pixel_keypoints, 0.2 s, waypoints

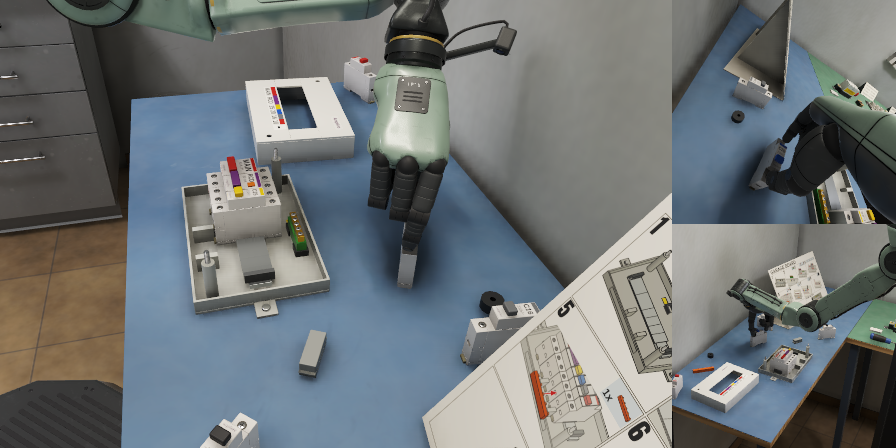R 87 -8 631, -4 79 61, -16 59 -79, 34, tips 19 20 149, 20 94 150, 8 52 89, -13 48 79. Base. Camera 451, 3 -79 -61

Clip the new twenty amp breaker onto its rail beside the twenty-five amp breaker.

R587351504575474498573509508t500504500i500493500m500500500r500500500 B500500500
